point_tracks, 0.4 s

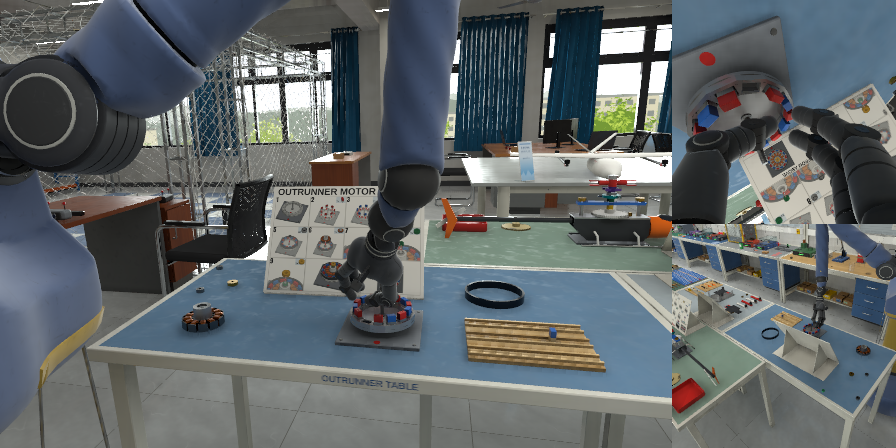R 58 147 951, -12 59 79, -80 -53 27, 13, tips 0 -18 177, 15 18 178, -15 17 178. Base. Camera 441, -4 -97 -23
0: (373.4, 262.9, 0.856)
1: (369.0, 297.1, 0.947)
2: (356.2, 288.1, 0.956)
3: (0.000, -0.018, 0.177)
4: (0.015, 0.018, 0.178)
5: (-0.015, 0.017, 0.178)
base: (0.000, 0.000, 0.000)

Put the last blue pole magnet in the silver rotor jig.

0: (414.1, 271.3, 0.780)
1: (406.8, 307.7, 0.871)
2: (392.5, 297.4, 0.881)
3: (0.000, -0.019, 0.176)
4: (0.015, 0.017, 0.178)
base: (0.000, 0.000, 0.001)
